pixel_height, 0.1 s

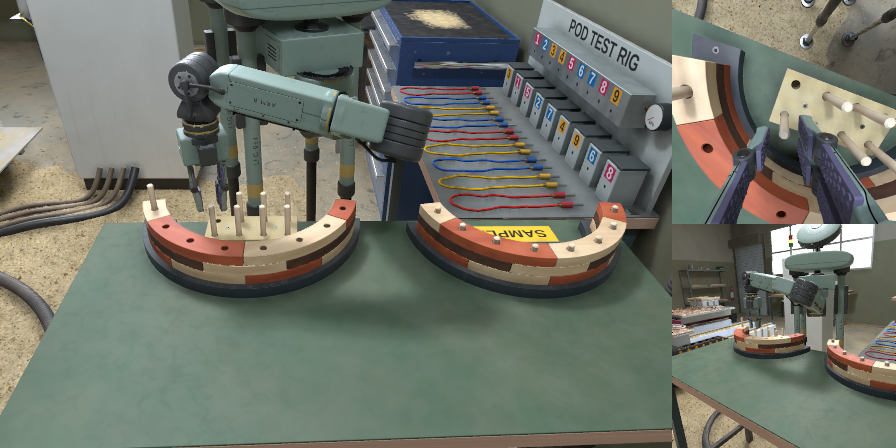R -228 544 843, 0 100 0, 92 0 39, 30. Base. Camera 636, 2 58 82, 100 -4 0

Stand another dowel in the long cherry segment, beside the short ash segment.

R210206076500500500500 B500500500
